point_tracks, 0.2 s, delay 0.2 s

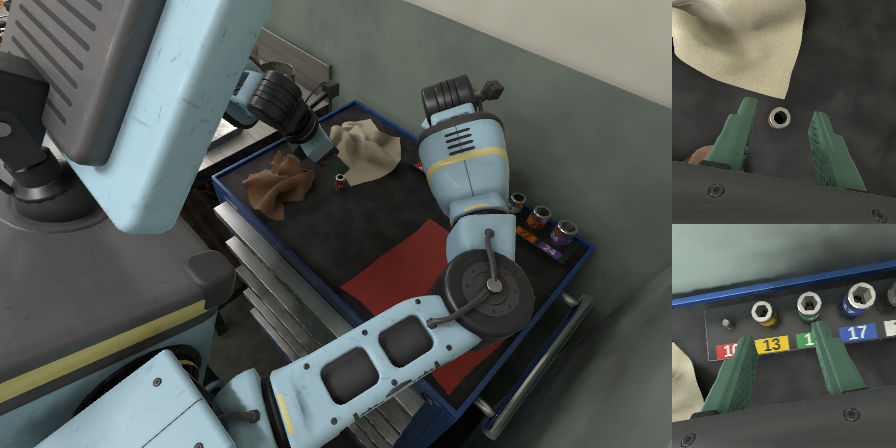R 250 -140 771, 38 21 90, 72 55 -43, 45. L 2 -131 794, 49 34 80, 43 71 -56, 42. Base. Camera 761, 1 -63 -78
0: (453.7, 127.4, 0.662)
1: (446.0, 145.7, 0.784)
2: (473.7, 160.8, 0.757)
10: (303.8, 128.4, 0.698)
11: (342.8, 168.9, 0.777)
12: (329.8, 150.3, 0.811)
base: (0.000, 0.000, 0.000)

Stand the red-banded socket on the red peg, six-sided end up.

0: (453.1, 127.0, 0.662)
1: (445.5, 145.3, 0.784)
2: (473.2, 160.4, 0.757)
10: (305.0, 130.4, 0.698)
11: (344.3, 170.4, 0.776)
12: (331.3, 151.8, 0.811)
